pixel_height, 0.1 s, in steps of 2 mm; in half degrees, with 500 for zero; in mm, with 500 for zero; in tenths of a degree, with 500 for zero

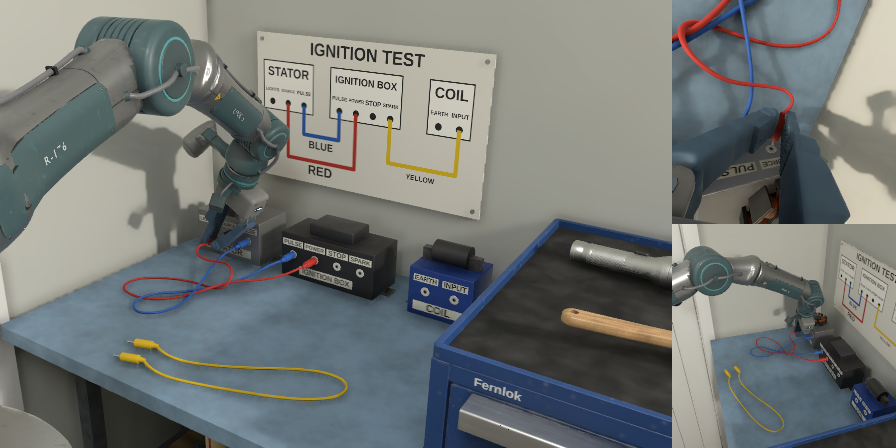R -216 499 1196, -39 88 25, -74 -47 48, 9. Base. Camera 1351, 1 36 93, 100 -3 0

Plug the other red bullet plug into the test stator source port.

R213237425500500500498 B500500500
